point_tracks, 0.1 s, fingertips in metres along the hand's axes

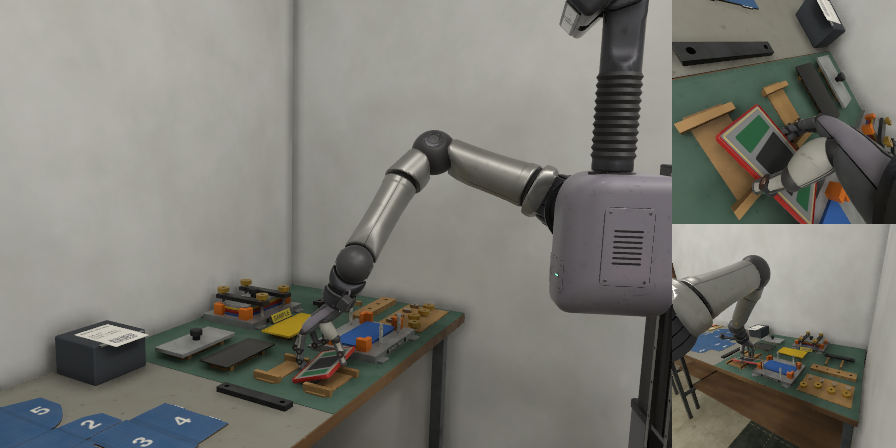R -25 263 1165, 20 98 8, -92 16 35, 70, tips 13 0 105, 20 83 106, 6 83 105, -8 34 52. Base. Camera 1307, 2 -99 -15
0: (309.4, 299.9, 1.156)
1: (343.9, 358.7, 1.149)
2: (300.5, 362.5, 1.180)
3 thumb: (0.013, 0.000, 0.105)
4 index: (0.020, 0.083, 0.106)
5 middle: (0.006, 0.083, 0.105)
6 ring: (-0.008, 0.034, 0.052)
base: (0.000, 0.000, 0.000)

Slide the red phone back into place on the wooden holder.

0: (309.5, 300.3, 1.156)
1: (339.6, 359.5, 1.152)
2: (305.2, 362.6, 1.177)
3 thumb: (0.014, 0.023, 0.105)
4 index: (0.019, 0.071, 0.108)
5 middle: (0.005, 0.071, 0.105)
6 ring: (-0.008, 0.034, 0.050)
